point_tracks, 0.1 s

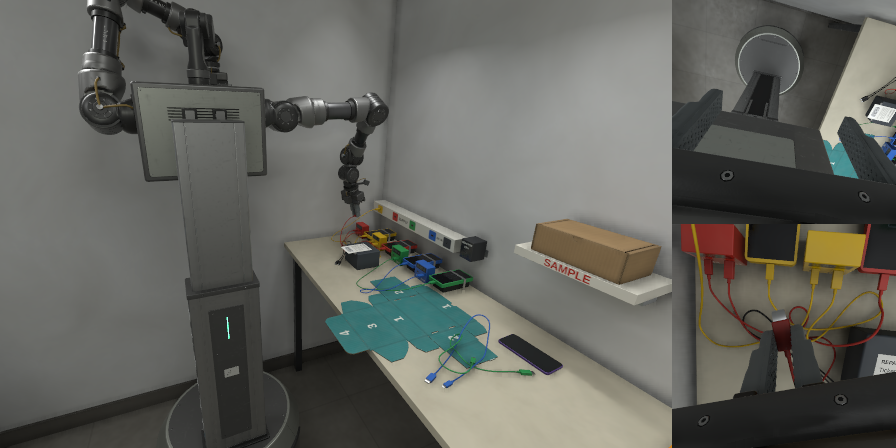R 97 -49 1636, 19 84 51, 68 26 -69, 15. L -453 -430 1264, -3 95 32, 91 -11 41, 110. Base. Camera 653, 3 -95 -32
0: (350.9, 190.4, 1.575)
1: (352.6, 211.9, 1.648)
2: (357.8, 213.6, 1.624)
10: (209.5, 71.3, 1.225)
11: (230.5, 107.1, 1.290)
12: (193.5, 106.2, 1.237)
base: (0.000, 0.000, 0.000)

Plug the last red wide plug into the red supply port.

0: (352.6, 190.1, 1.577)
1: (355.8, 211.9, 1.643)
2: (358.7, 212.9, 1.629)
10: (209.5, 71.3, 1.225)
11: (230.5, 107.2, 1.290)
12: (193.5, 106.2, 1.237)
base: (0.000, 0.000, -0.001)
